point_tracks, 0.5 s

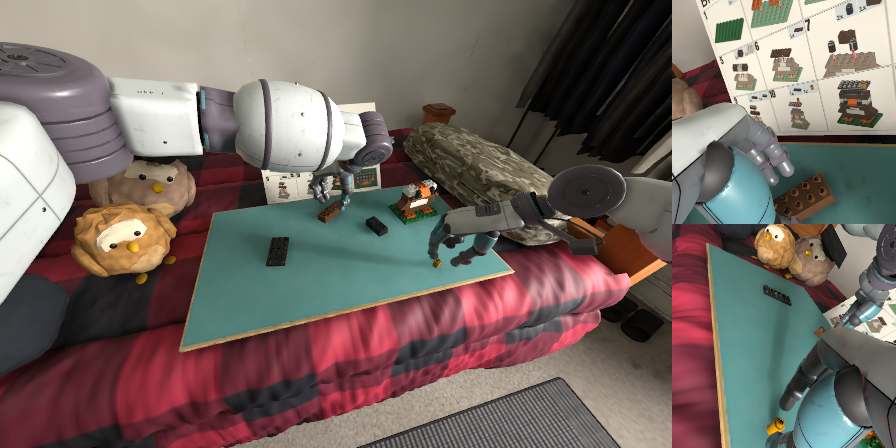R 258 76 526, -11 70 71, -93 -33 18, 14, tips 21 34 153, 23 82 154, 9 55 93. L -10 -70 679, 0 73 68, 79 41 -45, 45, tips 21 -25 153, 34 -91 155, 9 -91 155. Camera 481, 0 -74 -68
0: (472.8, 219.1, 0.441)
1: (452.4, 258.1, 0.523)
2: (437.7, 252.9, 0.529)
3: (0.021, 0.034, 0.153)
4: (0.023, 0.082, 0.154)
5: (0.009, 0.055, 0.093)
10: (331.1, 163.6, 0.597)
11: (340.2, 203.9, 0.664)
12: (323.3, 195.9, 0.693)
13: (0.021, -0.025, 0.153)
14: (0.034, -0.091, 0.155)
15: (0.009, -0.091, 0.155)

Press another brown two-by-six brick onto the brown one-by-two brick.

0: (472.8, 219.1, 0.441)
1: (452.5, 258.2, 0.523)
2: (437.5, 252.9, 0.529)
3: (0.021, 0.033, 0.154)
5: (0.009, 0.054, 0.093)
10: (329.6, 171.2, 0.615)
11: (338.6, 209.6, 0.682)
12: (322.2, 201.7, 0.711)
13: (0.021, -0.026, 0.153)
14: (0.034, -0.090, 0.155)
15: (0.009, -0.090, 0.154)
